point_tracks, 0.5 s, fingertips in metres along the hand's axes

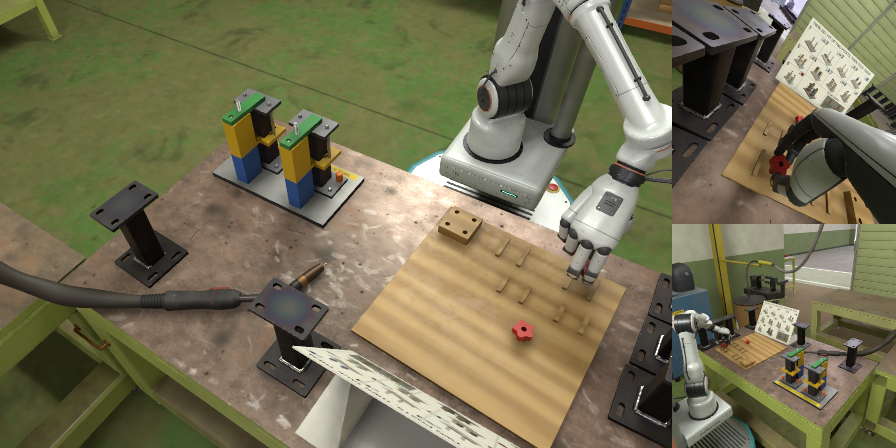R 522 87 1101, 5 65 76, -66 59 -47, 26, tips 21 41 176, 34 91 179, 8 86 177, -14 60 80, -31 60 72. Base. Camera 981, -5 -65 -76
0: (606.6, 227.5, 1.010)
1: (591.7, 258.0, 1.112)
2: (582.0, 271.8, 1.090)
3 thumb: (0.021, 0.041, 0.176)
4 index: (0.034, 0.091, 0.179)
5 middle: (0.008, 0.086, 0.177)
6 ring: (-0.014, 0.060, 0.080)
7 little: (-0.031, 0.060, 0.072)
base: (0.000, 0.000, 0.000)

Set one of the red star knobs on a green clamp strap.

0: (559.6, 200.4, 1.009)
1: (548.3, 235.3, 1.107)
2: (540.7, 244.1, 1.094)
3 thumb: (0.026, 0.076, 0.164)
4 index: (0.031, 0.069, 0.171)
5 middle: (0.009, 0.073, 0.172)
6 ring: (-0.015, 0.061, 0.079)
